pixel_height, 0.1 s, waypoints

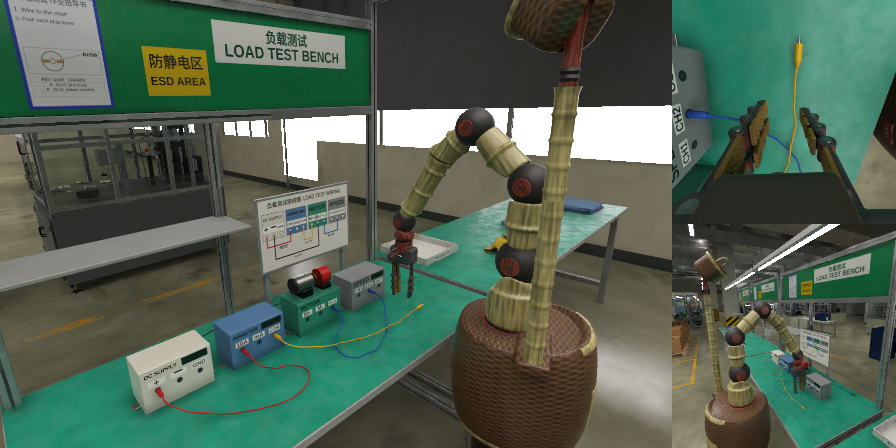R 235 680 1367, 1 100 2, 77 1 -64, 43. Base. Camera 785, -1 29 96, 100 3 0

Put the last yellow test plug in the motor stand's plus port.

R414292076501509498500 B500500500
